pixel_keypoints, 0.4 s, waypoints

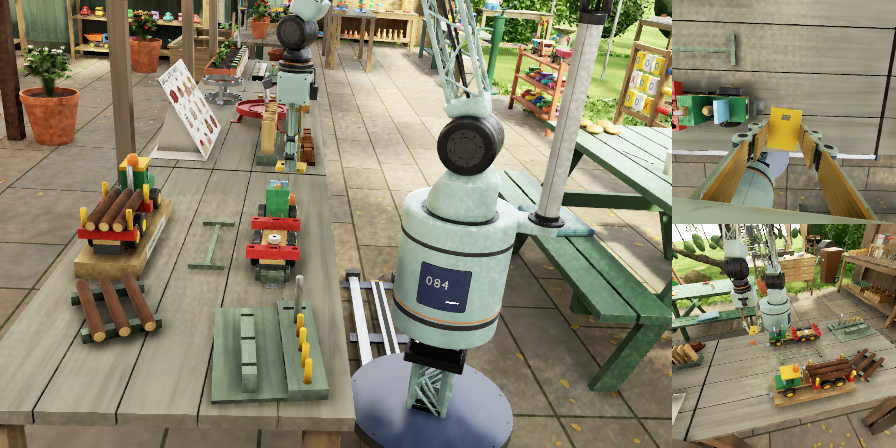R -121 -179 1697, -7 91 41, 5 -40 91, 56. Base. Camera 667, 7 -91 -40

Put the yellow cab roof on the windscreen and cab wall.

R455335477457406481449394474 B500500500
